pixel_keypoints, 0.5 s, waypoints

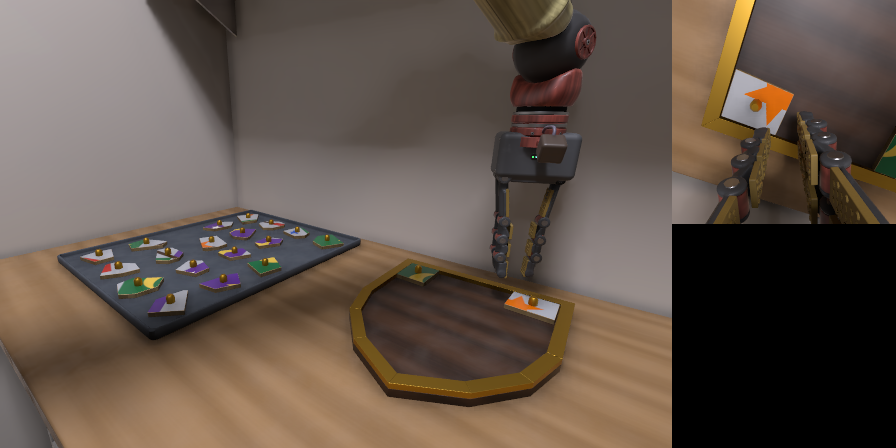R 258 53 499, -1 96 30, -97 -8 24, 24. Base. Camera 265, 1 -96 -29

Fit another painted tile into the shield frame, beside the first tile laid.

R557402744565502734540500722 B500500500
